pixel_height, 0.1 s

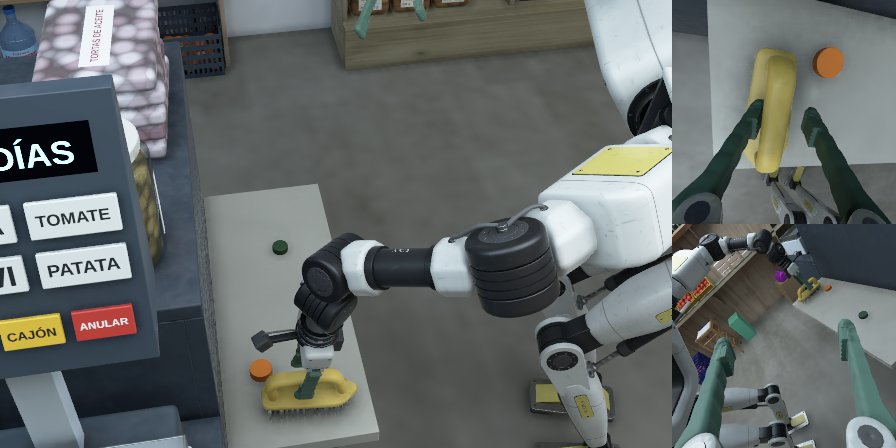R 108 925 1588, -11 26 -96, -88 43 22, 124. L -62 1227 910, -17 97 15, -13 -18 98, 45. Camera 1292, 0 69 73, 100 0 0

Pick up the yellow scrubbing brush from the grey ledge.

R389021367 L304373072492497513500
